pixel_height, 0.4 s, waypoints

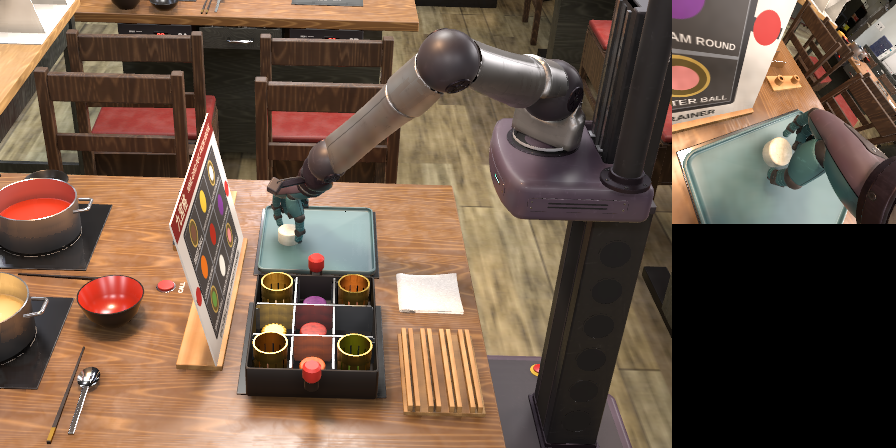R -68 1022 1587, 0 100 0, -57 0 82, 37, tips 15 11 124, 15 83 126, 6 43 74, -10 41 66, -21 39 60. Base. Camera 1060, 2 54 84, 100 -3 0

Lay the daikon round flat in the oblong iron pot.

R288228038500500500489t500508500i500491500m500500499r500500499l501500499
